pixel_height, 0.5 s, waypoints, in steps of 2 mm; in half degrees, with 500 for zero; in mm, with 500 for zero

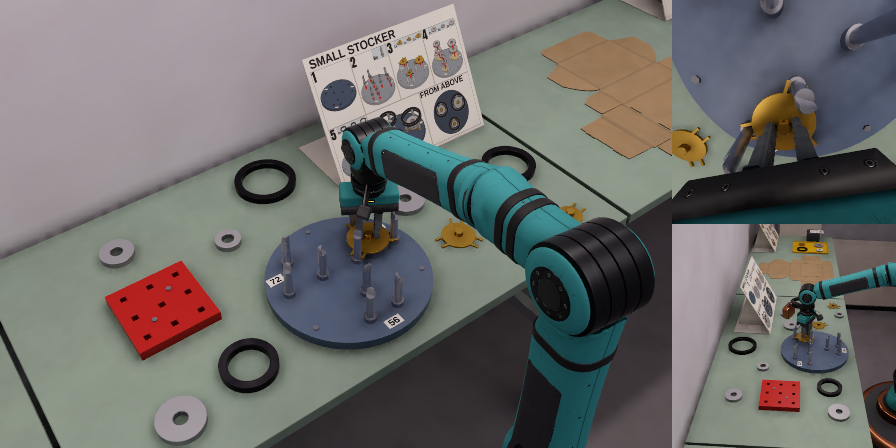R 43 1045 1060, 0 100 0, -100 0 -9, 23. Camera 1899, -1 69 72, 100 2 0

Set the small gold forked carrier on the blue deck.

R378198472500502500500
